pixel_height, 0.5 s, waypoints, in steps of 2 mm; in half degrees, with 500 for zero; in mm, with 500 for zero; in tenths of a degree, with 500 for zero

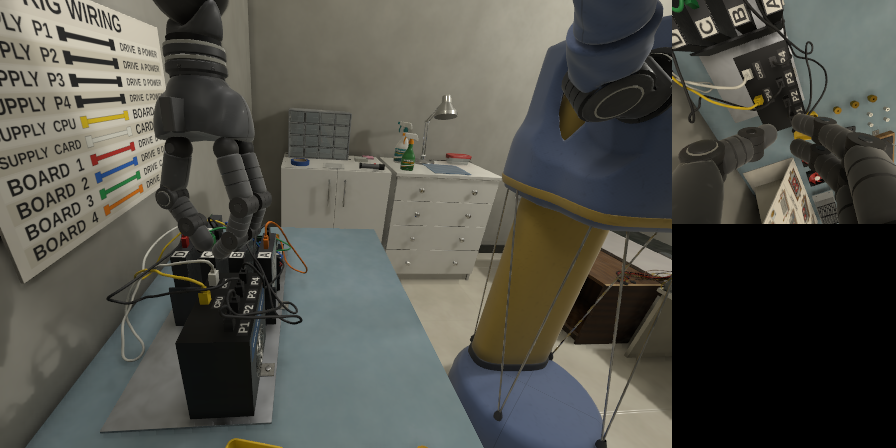R -134 174 327, 6 99 -14, 96 -10 -27, 14, tips 0 -19 176, 15 18 178, -15 18 178. Base. Camera 1231, 3 41 91, 100 -7 0

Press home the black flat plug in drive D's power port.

R207223529502480501500t500499500i500501500m500500500 B500500500
